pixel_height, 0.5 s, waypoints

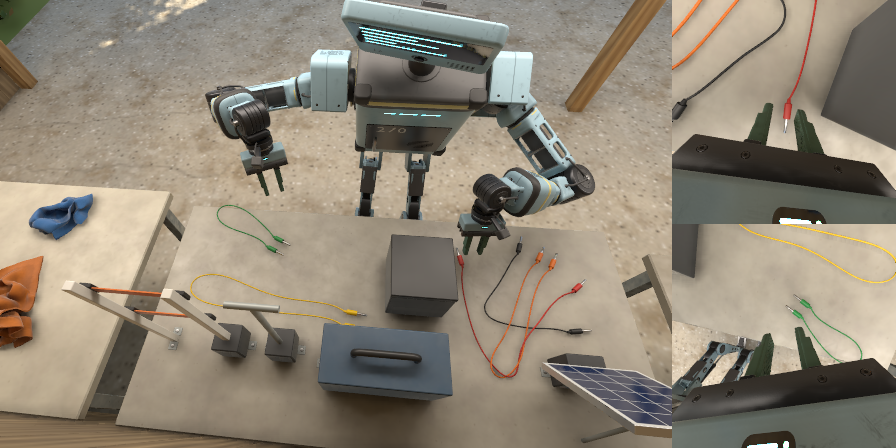R -193 766 565, 12 94 -33, -94 0 -34, 31. L 383 914 439, 0 94 -35, -100 -1 -1, 31. Base. Camera 997, -2 86 50, 100 2 0

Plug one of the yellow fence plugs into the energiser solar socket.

R273188231500500500500 L463249072500491500500 B500500500
